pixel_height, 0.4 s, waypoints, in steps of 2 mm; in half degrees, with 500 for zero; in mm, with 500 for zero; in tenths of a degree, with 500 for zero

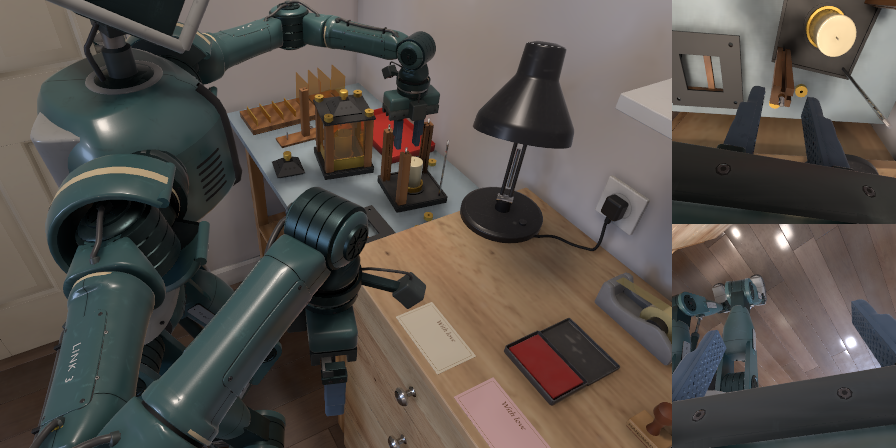R -10 521 345, 0 100 -1, 13 -1 -99, 110. L 158 625 979, 0 100 -1, 95 0 30, 33. Base. Camera 1597, 0 67 75, 100 0 0

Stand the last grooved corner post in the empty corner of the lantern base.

R327358538 L392118503500543500503 B500500500
